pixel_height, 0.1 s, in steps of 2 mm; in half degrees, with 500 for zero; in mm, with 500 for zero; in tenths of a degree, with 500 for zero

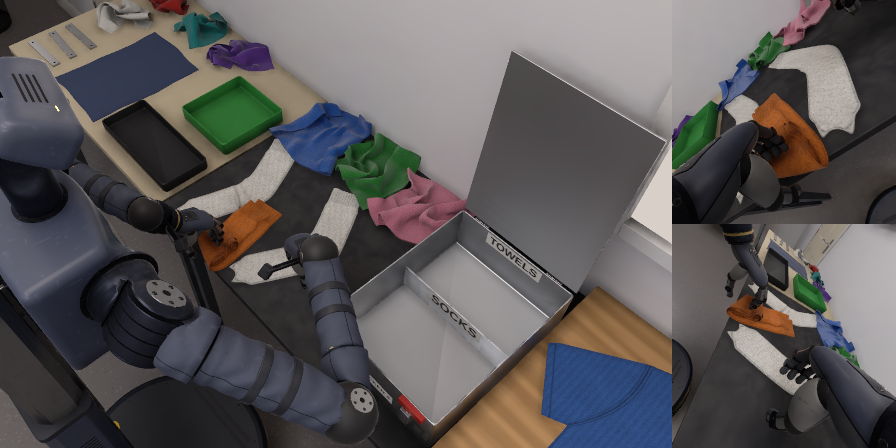R -95 1158 765, 0 100 0, -37 0 93, 53, tips 15 13 124, 21 81 125, 4 81 125, -12 81 122, -27 82 109. L -331 1234 886, -2 100 -2, -75 -3 -66, 50, tips 15 -14 124, 21 -79 126, 4 -79 125, -12 -80 122, -28 -82 109. Base. Camera 2062, -1 79 61, 100 1 0

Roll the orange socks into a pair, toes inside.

R298270452500500500499t500500500i500500500m500499500r500500499l500499500 L201250411508500491499t500500500i500502499m499501500r500500500l500499500 B500500500
